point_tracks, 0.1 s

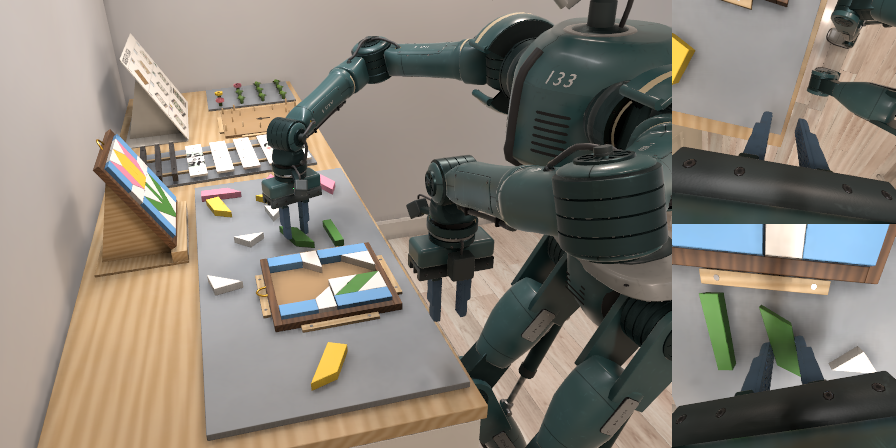R -83 12 1284, 6 88 47, -86 28 -43, 28. L 166 126 917, 5 88 46, 97 -15 20, 30. Base. Camera 645, -6 -88 -47
0: (289.7, 176.0, 1.227)
1: (305.0, 225.7, 1.294)
2: (284.6, 232.3, 1.274)
10: (450.5, 237.2, 0.861)
11: (462.9, 305.1, 0.922)
12: (431.2, 311.1, 0.912)
base: (0.000, 0.000, 0.000)

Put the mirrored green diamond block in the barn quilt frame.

0: (289.4, 172.7, 1.224)
1: (298.9, 224.6, 1.285)
2: (290.2, 227.4, 1.276)
10: (450.5, 237.3, 0.861)
11: (462.8, 305.1, 0.922)
12: (431.2, 311.2, 0.912)
